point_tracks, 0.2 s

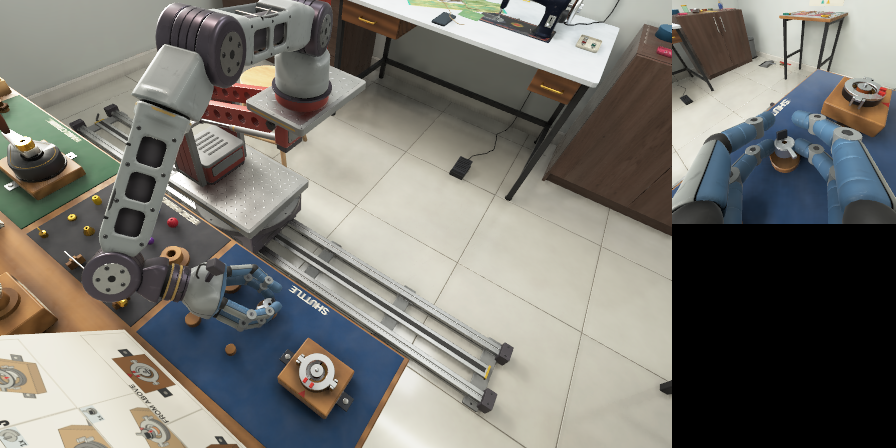R -122 142 648, 85 28 44, 7 78 -62, 18, tips 18 -17 146, 18 17 147, -18 19 147, -18 -18 147. Camera 1426, 9 -63 -77
0: (202.3, 287.1, 0.595)
1: (269.2, 290.7, 0.660)
2: (268.2, 309.5, 0.637)
3: (0.018, -0.017, 0.146)
4: (0.018, 0.017, 0.147)
5: (-0.018, 0.019, 0.147)
6: (-0.018, -0.018, 0.147)

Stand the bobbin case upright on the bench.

3: (0.018, -0.017, 0.147)
4: (0.018, 0.017, 0.146)
5: (-0.018, 0.008, 0.144)
6: (-0.018, -0.008, 0.144)
